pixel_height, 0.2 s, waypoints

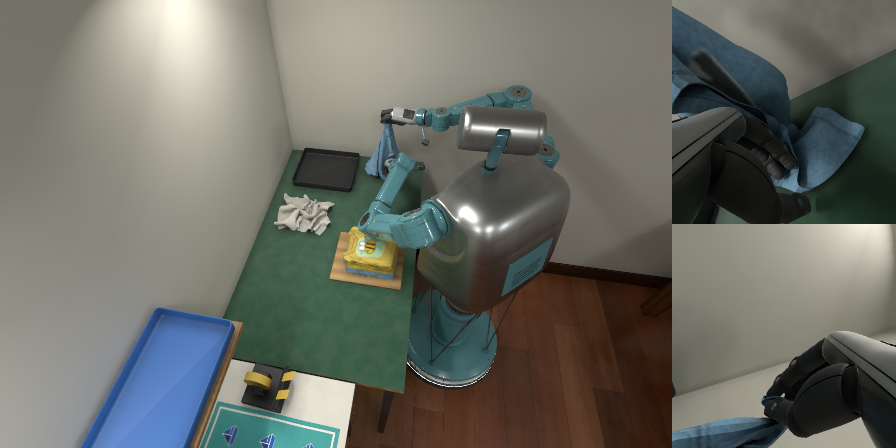R 150 902 1229, -53 60 60, -79 -60 -10, 0, tips 18 43 123, 23 56 126, 5 53 124. L 184 1166 1168, -2 100 5, 33 6 -94, 30, tips 15 -24 125, 21 -69 125, 4 -69 125. Base. Camera 1195, -4 78 62, 100 5 0

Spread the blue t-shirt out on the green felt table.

Rt502529484i497477489m500491495 L391177031500505500501t500499500i501500500m499501500 B500500500
